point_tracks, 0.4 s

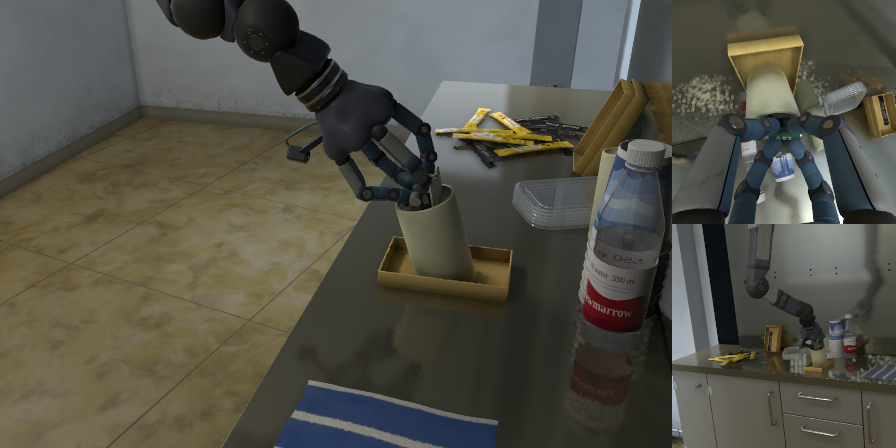R 96 -50 825, 68 64 35, 66 -75 10, 18, tips 0 -18 144, 17 0 144, 0 16 144, -16 0 144. Base. Camera 453, -2 -89 -45
0: (347.3, 112.4, 0.783)
1: (404.0, 193.7, 0.823)
2: (424.5, 170.1, 0.826)
3: (0.000, -0.018, 0.144)
4: (0.017, 0.000, 0.144)
5: (0.000, 0.016, 0.144)
6: (-0.016, 0.000, 0.144)
base: (0.000, 0.000, 0.000)

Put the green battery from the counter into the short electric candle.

0: (344.5, 113.1, 0.785)
1: (400.6, 194.9, 0.824)
2: (422.5, 170.3, 0.827)
3: (0.000, -0.019, 0.144)
4: (0.018, -0.001, 0.144)
5: (0.000, 0.018, 0.144)
6: (-0.017, 0.000, 0.144)
